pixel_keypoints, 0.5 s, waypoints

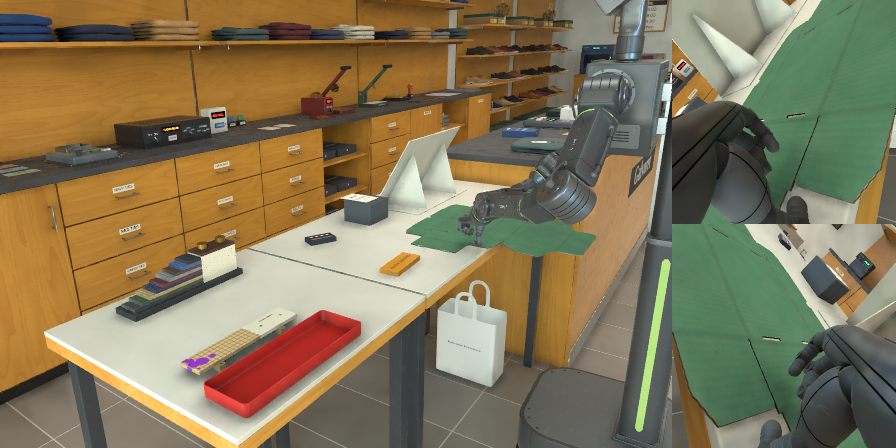R 639 -51 1915, -18 94 28, -98 -14 -14, 28, tips 13 11 91, 13 67 92, 5 36 62, -8 34 56, -18 33 50. L 412 49 1624, -1 87 49, 20 48 -85, 28, tips 13 -11 91, 13 -67 92, 5 -37 62, -8 -34 56, -18 -33 50. Base. Camera 1372, -3 -95 -31

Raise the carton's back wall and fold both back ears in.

R685432502t500500500i500500500m499500500r500500501l500500501 L640476502638536500630521504t500500500i500500500m500501500r500500500l500500500 B500500500
